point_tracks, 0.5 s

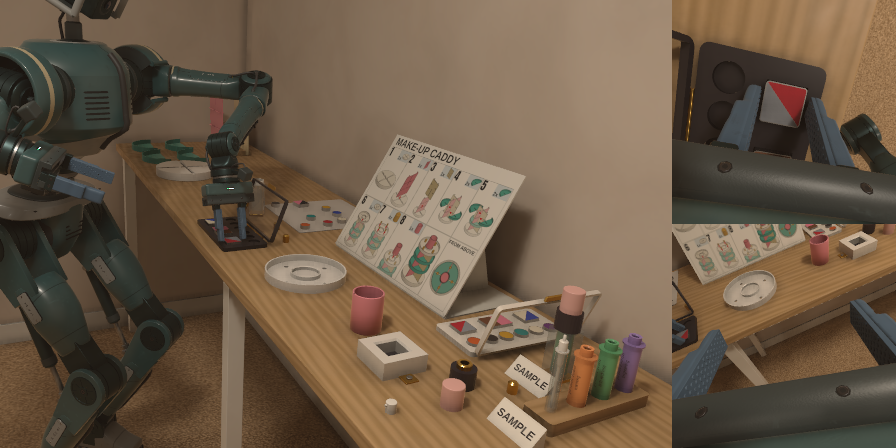R -390 -64 1039, 89 33 31, 20 32 -93, 110. L -241 26 1448, 10 100 0, -89 9 -46, 41. Base. Camera 509, 7 -95 -31
0: (24.8, 158.4, 1.002)
1: (105.8, 174.7, 1.099)
2: (94.1, 195.6, 0.979)
10: (225.8, 182.7, 1.448)
11: (218.1, 235.6, 1.435)
12: (243.4, 233.0, 1.462)
base: (0.000, 0.000, 0.000)

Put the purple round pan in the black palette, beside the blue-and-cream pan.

10: (229.3, 159.7, 1.435)
11: (224.4, 212.9, 1.422)
12: (247.0, 210.4, 1.451)
